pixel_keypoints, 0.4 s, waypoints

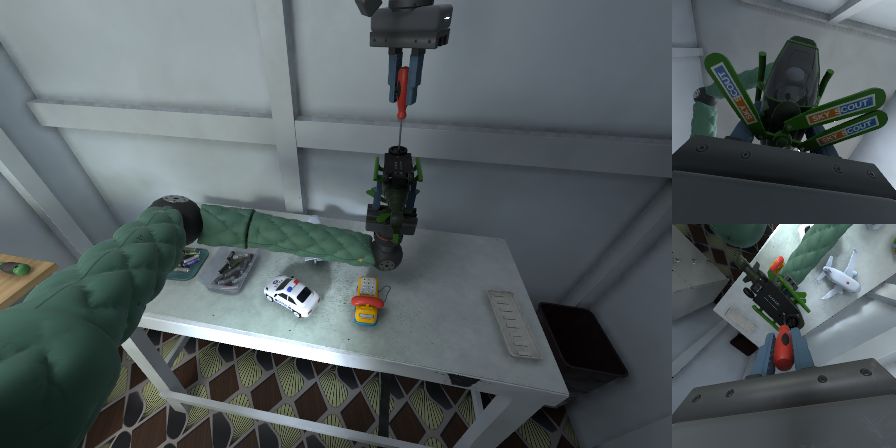R 116 -224 473, 7 76 64, -77 -37 52, 22. L 125 -84 563, 0 -77 -64, -99 -9 12, 57. Base. Head 9 39. Camera 689, 0 -77 -64

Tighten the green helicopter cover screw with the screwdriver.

R571180504567311510561308495 L552502496542434494575437496 B500500499 E502497
